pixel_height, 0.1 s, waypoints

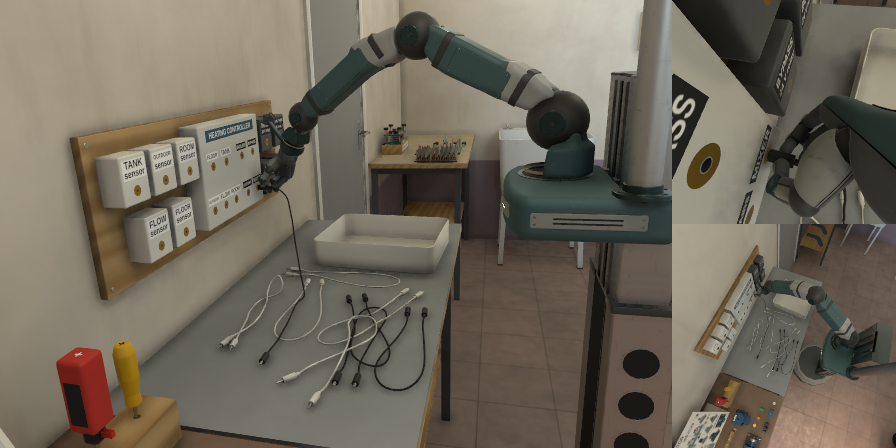R -219 313 1419, -71 65 -26, 25 58 77, 1, tips 17 35 106, 18 58 109, 6 45 64. Base. Camera 566, -2 28 96, 100 5 0

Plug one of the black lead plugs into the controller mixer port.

R260188256501500500499t505525482i506475480m500500499 B500500500
